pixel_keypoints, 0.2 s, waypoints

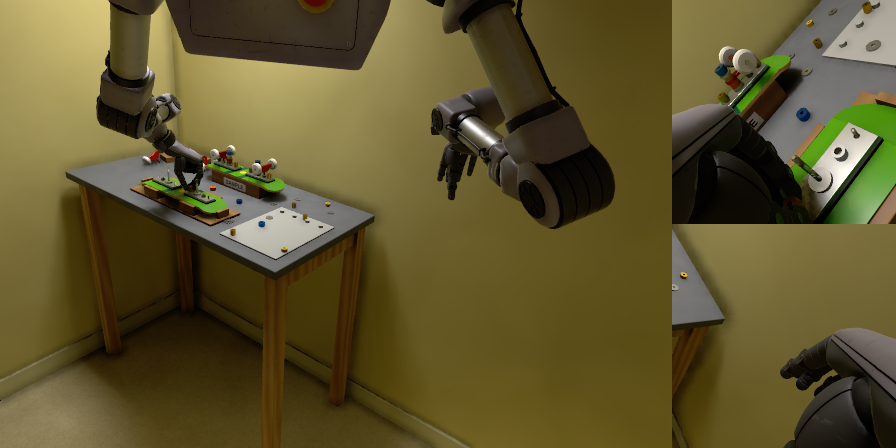R 256 -88 1041, -8 90 43, 9 -42 90, 96, tips 15 -12 123, 26 105 124, 5 106 125, -16 106 122, -40 102 103. L -428 -113 1336, -10 90 43, -81 18 -56, 3, tips 19 -36 124, 21 -57 126, 5 -51 124, -11 -40 62, -27 -38 56. Base. Camera 1348, 8 -90 -43

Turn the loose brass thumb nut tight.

R621364500 L351381500351441503356440496t497484494i499514494m500506497r500500497l500500498 B500500500
